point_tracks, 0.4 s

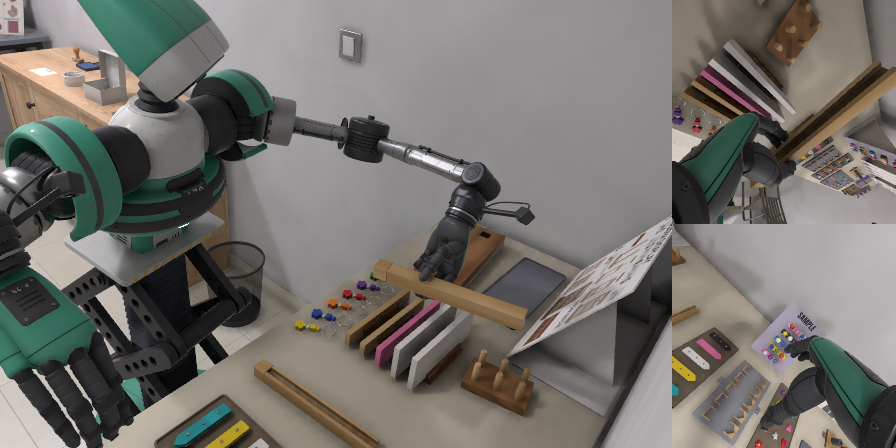R -255 166 508, -6 85 52, 85 32 -42, 96, tips 15 -12 123, 21 106 124, 4 106 125, -13 107 122, -28 104 102. L 153 102 877, -67 45 -58, -6 -82 -57, 20, tips 15 -29 124, 24 -65 125, 6 -65 125, -10 -43 56, -22 -41 51. Base. Camera 738, 6 -85 -52
0: (51.5, 296.2, 0.445)
1: (43.4, 364.1, 0.532)
2: (117.6, 417.7, 0.483)
3: (0.015, -0.012, 0.123)
4: (0.021, 0.106, 0.124)
5: (0.004, 0.106, 0.125)
6: (-0.013, 0.107, 0.122)
7: (-0.028, 0.104, 0.102)
10: (460.8, 248.7, 0.947)
11: (424.4, 273.5, 0.866)
12: (423.4, 291.0, 0.889)
13: (0.015, -0.029, 0.124)
14: (0.024, -0.065, 0.125)
15: (0.006, -0.065, 0.125)
16: (-0.010, -0.043, 0.056)
17: (-0.022, -0.041, 0.051)
base: (0.000, 0.000, 0.000)

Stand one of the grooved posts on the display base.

0: (51.4, 295.7, 0.445)
1: (43.2, 363.8, 0.532)
2: (117.3, 417.4, 0.483)
10: (480.8, 234.9, 1.000)
11: (445.9, 250.4, 0.919)
12: (448.3, 263.5, 0.925)
13: (0.017, -0.054, 0.115)
14: (0.022, -0.052, 0.121)
15: (0.006, -0.053, 0.120)
17: (-0.021, -0.041, 0.051)
